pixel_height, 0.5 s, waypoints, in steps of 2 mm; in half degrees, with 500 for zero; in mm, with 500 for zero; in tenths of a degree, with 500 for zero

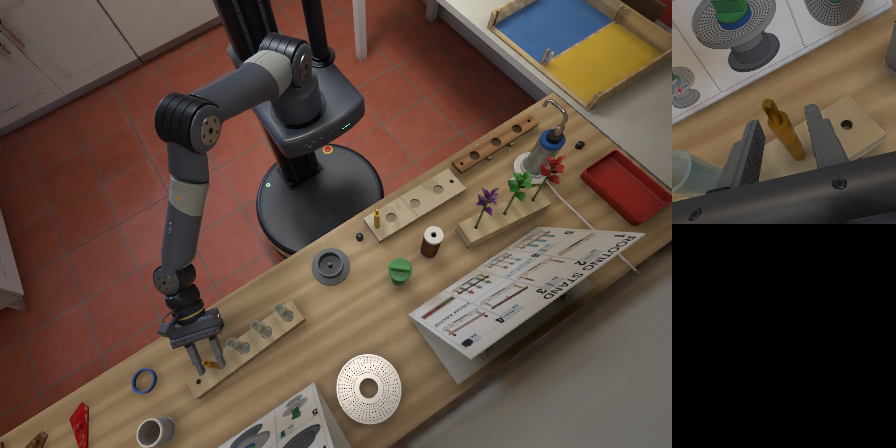R -379 926 64, 25 56 -79, -96 1 -30, 38. Base. Camera 1815, -9 91 40, 100 10 0

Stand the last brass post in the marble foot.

R211367442500500500462 B500500500
